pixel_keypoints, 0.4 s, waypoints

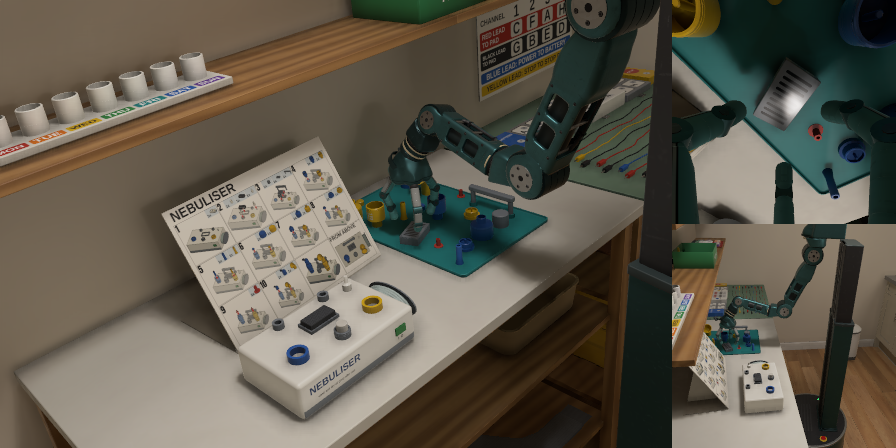R 176 -18 1611, 13 88 46, 89 10 -44, 77, tips 0 -47 153, 40 23 153, -40 23 152. Base. Camera 827, -13 -88 -47

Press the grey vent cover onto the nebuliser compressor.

R576422513560489514602496512t500500500i500500500m500500500 B500500500
